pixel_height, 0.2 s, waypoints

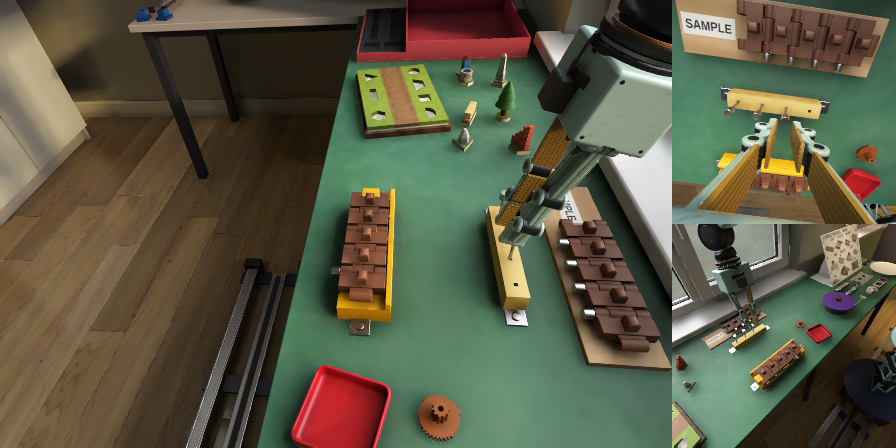R 216 420 414, -27 96 3, -13 -1 -99, 24. Base. Camera 527, -6 70 71, 100 8 0

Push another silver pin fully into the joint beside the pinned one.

R515228095501500500500 B500500500
